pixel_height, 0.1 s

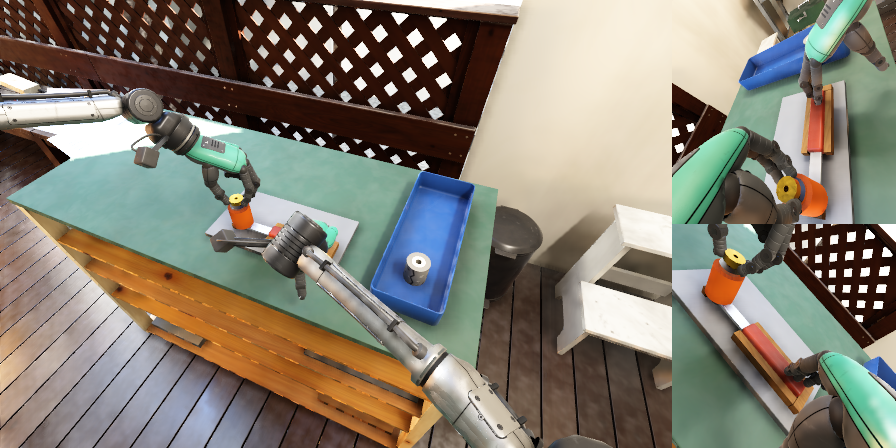R -58 494 353, 0 100 2, 8 -2 100, 96, tips 15 -12 123, 21 106 124, 4 107 125, -13 107 122, -28 104 102. L -204 442 479, -1 100 0, -99 -2 -17, 20, tips 15 -28 124, 25 -62 125, 7 -64 125, -10 -43 56, -22 -42 51. Base. Camera 541, -1 74 68, 100 1 0

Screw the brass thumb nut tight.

R306265043498500500500t500500500m501498501 L235198097500554499485t501486496i498508498m500507497r500500501l500500500 B500500500
